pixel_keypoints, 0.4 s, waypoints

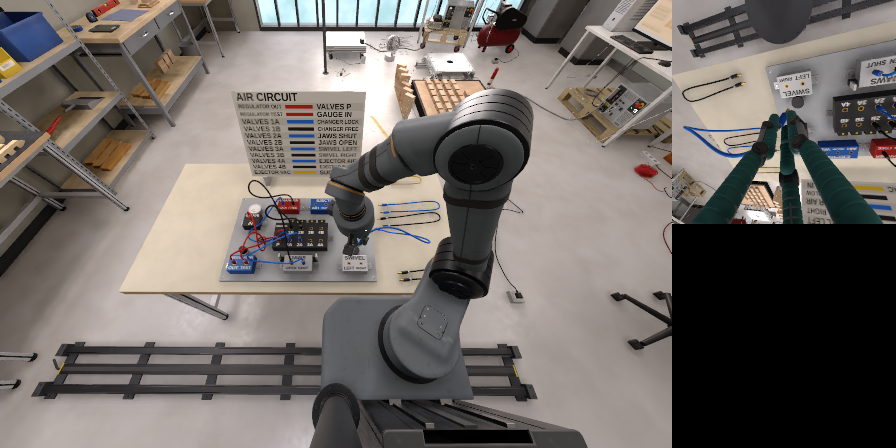R 76 51 709, 18 43 88, -84 54 -9, 15. Base. Head 0 57. Camera 842, 0 -54 -84

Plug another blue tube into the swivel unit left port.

R499517517515526510511532518 B500500500 E497500
